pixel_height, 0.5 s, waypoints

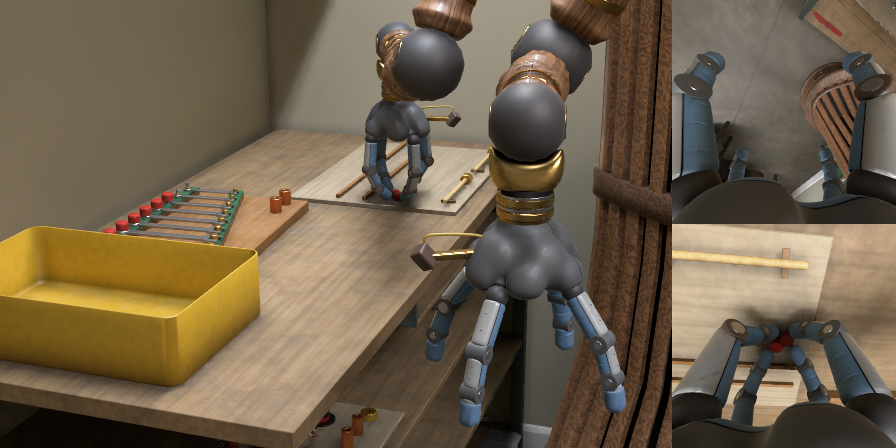R 106 622 2077, 0 100 0, -88 0 -47, 30, tips 0 -25 179, 25 -1 179, 0 25 179, -36 0 179. L 191 548 1118, 0 100 0, -80 0 60, 195, tips 0 110 179, 110 0 179, 0 -110 179, -110 0 179. Base. Camera 653, -1 32 95, 100 2 0

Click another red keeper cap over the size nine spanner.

R397188030500500500492t500506500i500500500m500497500r494500499 B500500500
